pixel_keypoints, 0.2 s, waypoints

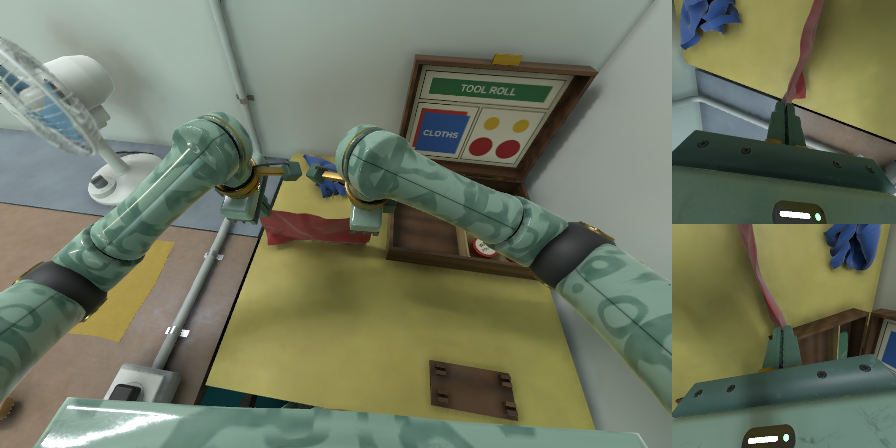R 56 -12 522, 5 31 95, 12 -95 30, 2. L -145 -29 535, 5 32 95, -12 94 -32, 2. Base. Head 3 54. Camera 1329, 0 -58 -81

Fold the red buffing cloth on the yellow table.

R533437474528481485529470481 L404421479427468489429457484 B500500500 E501500
